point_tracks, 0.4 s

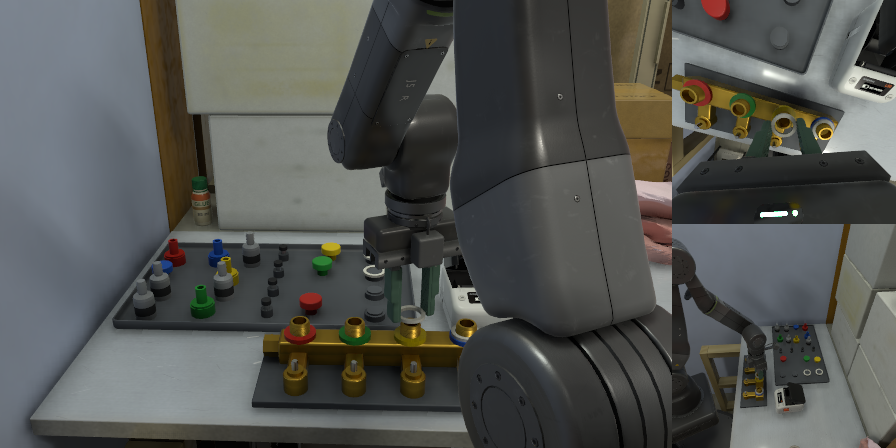R 93 103 747, 1 92 39, 94 -14 30, 35. Base. Camera 1228, -1 -92 -39
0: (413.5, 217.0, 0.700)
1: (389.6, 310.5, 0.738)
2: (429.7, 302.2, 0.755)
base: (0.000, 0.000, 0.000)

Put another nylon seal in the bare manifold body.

0: (413.3, 224.6, 0.703)
1: (393.2, 316.4, 0.743)
2: (426.0, 309.5, 0.757)
